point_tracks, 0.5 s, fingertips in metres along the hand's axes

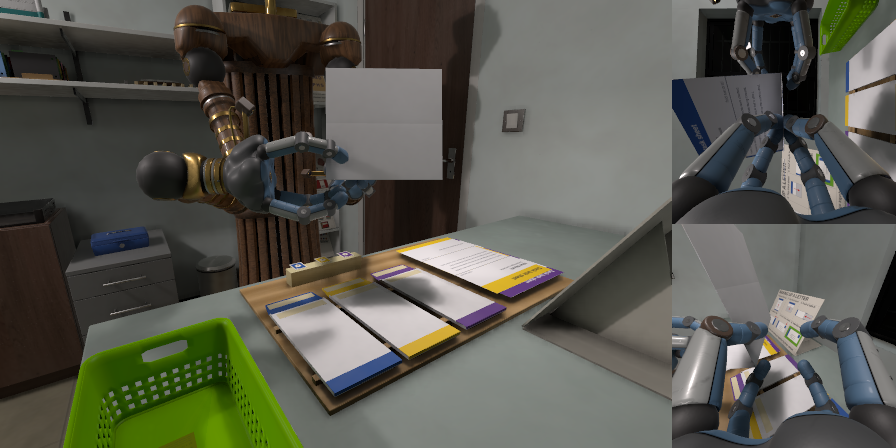R 1 -81 537, 100 -1 2, 2 87 -50, 70, tips 0 -45 179, 45 0 179, 0 45 179, -44 0 179. L 41 -97 671, 4 22 -97, -70 71 13, 0, tips 0 8 179, 10 -1 179, 0 -11 179, -10 -1 179. Base. Camera 330, -2 -96 -26
0: (262.9, 175.1, 0.534)
1: (334.8, 154.2, 0.559)
2: (335.9, 196.9, 0.514)
3 thumb: (0.000, -0.045, 0.179)
4 index: (0.045, 0.000, 0.179)
5 middle: (0.000, 0.045, 0.179)
6 ring: (-0.044, 0.000, 0.179)
10: (349.6, 172.5, 0.788)
11: (351.2, 180.1, 0.672)
12: (358.0, 173.1, 0.669)
13 thumb: (0.000, 0.008, 0.179)
14 index: (0.010, -0.001, 0.179)
15 middle: (0.000, -0.011, 0.179)
16 ring: (-0.010, -0.001, 0.179)
base: (0.000, 0.000, 0.000)

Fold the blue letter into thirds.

0: (268.2, 180.9, 0.583)
1: (333.7, 160.7, 0.609)
2: (335.3, 200.2, 0.564)
3 thumb: (0.000, -0.045, 0.178)
5 middle: (0.000, 0.044, 0.179)
10: (349.5, 172.4, 0.787)
11: (351.1, 180.1, 0.672)
12: (357.8, 173.1, 0.669)
13 thumb: (-0.002, -0.013, 0.165)
14 index: (-0.017, 0.001, 0.161)
15 middle: (0.001, 0.018, 0.160)
16 ring: (0.020, -0.001, 0.157)
